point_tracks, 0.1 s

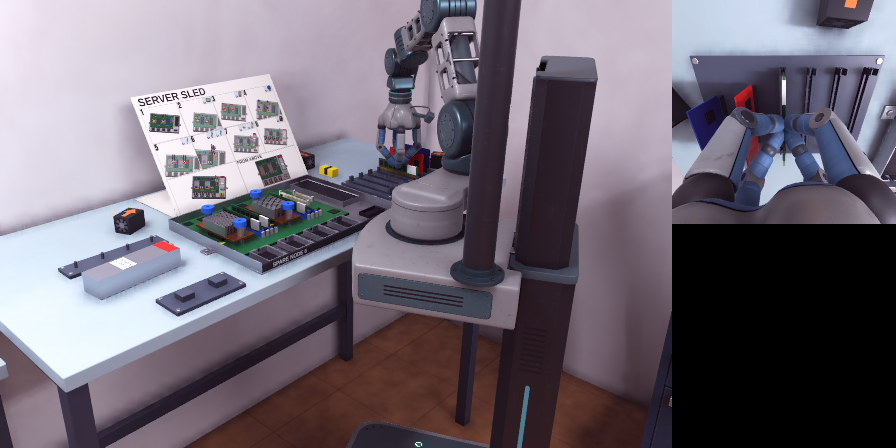R 166 -170 1750, 0 92 39, -100 1 -2, 4, tips 0 -12 155, 12 0 156, 0 12 156, -12 0 156. Base. Camera 584, 0 -92 -39
0: (398.5, 115.6, 1.703)
1: (401.4, 159.6, 1.750)
2: (392.4, 159.7, 1.749)
3: (0.000, -0.012, 0.155)
4: (0.012, 0.000, 0.156)
5: (0.000, 0.012, 0.156)
6: (-0.012, 0.000, 0.156)
base: (0.000, 0.000, 0.000)

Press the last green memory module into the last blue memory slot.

0: (389.4, 110.8, 1.674)
1: (391.9, 155.7, 1.721)
2: (384.3, 155.8, 1.720)
3: (0.000, 0.008, 0.143)
4: (-0.021, 0.000, 0.132)
5: (0.000, -0.020, 0.133)
6: (0.021, 0.000, 0.132)
